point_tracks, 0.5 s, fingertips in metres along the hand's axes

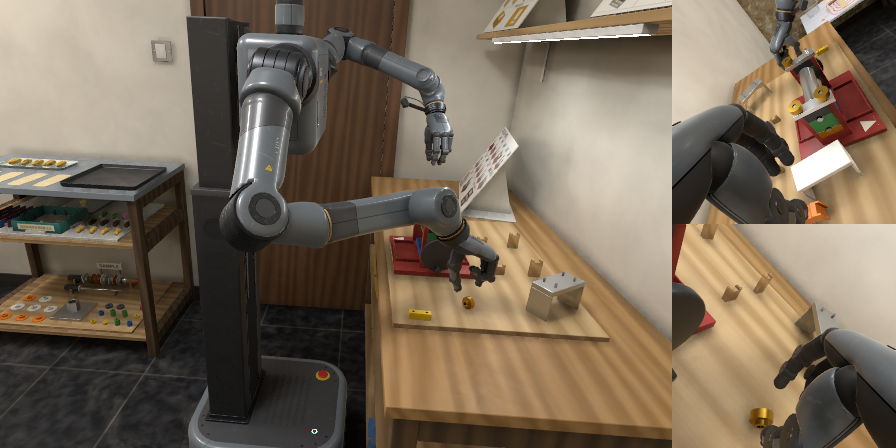R 289 129 950, 1 92 39, 98 -9 19, 23, tips 16 19 123, 26 73 125, 6 44 75, -13 40 67. L 297 -201 1347, -4 93 37, -21 -37 91, 35, tips 17 -21 123, 26 -72 124, 6 -72 124, -13 -40 67. Base. Camera 1283, 4 -93 -37
0: (475.5, 232.1, 0.903)
1: (459.7, 283.9, 0.946)
2: (477.9, 281.6, 0.954)
3 thumb: (0.016, 0.019, 0.123)
4 index: (0.026, 0.073, 0.125)
5 middle: (0.006, 0.044, 0.075)
6 ring: (-0.013, 0.040, 0.067)
10: (437.0, 117.4, 1.303)
11: (428.5, 155.2, 1.372)
12: (435.8, 159.4, 1.322)
13 thumb: (0.017, -0.021, 0.123)
14 index: (0.026, -0.072, 0.124)
15 middle: (0.006, -0.072, 0.124)
16 ring: (-0.013, -0.040, 0.067)
base: (0.000, 0.000, 0.000)

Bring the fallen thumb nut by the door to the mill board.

0: (476.4, 231.3, 0.901)
1: (460.1, 283.0, 0.944)
2: (477.8, 280.6, 0.953)
3 thumb: (0.016, 0.020, 0.123)
4 index: (0.026, 0.074, 0.125)
5 middle: (0.006, 0.044, 0.074)
10: (437.1, 117.5, 1.303)
11: (428.5, 155.3, 1.372)
12: (435.9, 159.4, 1.322)
14 index: (0.025, -0.072, 0.124)
